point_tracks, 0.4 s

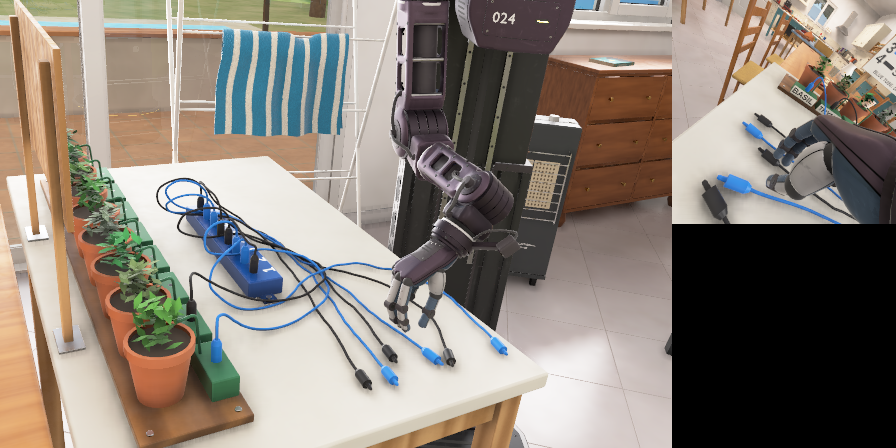R 111 138 919, -10 96 27, -91 2 -41, 18, tips 12 24 105, 20 55 105, 5 55 106, -8 34 56, -18 33 50. Base. Camera 536, 9 -91 -40
0: (424.6, 239.6, 0.886)
1: (424.3, 318.8, 0.927)
2: (401.0, 320.9, 0.911)
3: (0.012, 0.024, 0.105)
4: (0.020, 0.055, 0.105)
5: (0.005, 0.055, 0.106)
6: (-0.008, 0.034, 0.056)
7: (-0.018, 0.033, 0.050)
base: (0.000, 0.000, 0.000)

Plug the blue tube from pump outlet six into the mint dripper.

0: (434.8, 250.9, 0.884)
1: (434.6, 329.1, 0.926)
2: (413.1, 333.1, 0.907)
3: (0.013, 0.024, 0.105)
7: (-0.017, 0.033, 0.050)
